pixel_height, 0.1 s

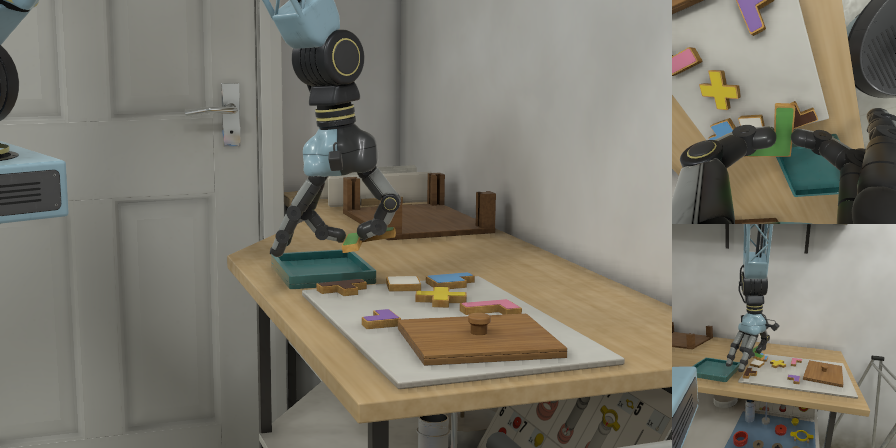R 23 340 1604, 13 99 2, -98 12 13, 17, tips 0 -22 158, 30 112 167, 0 19 160, -30 112 167. Camera 438, 0 19 98, 100 1 0

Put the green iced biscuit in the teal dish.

R348230104505526500485t500501499i500501500m500497498r500501500
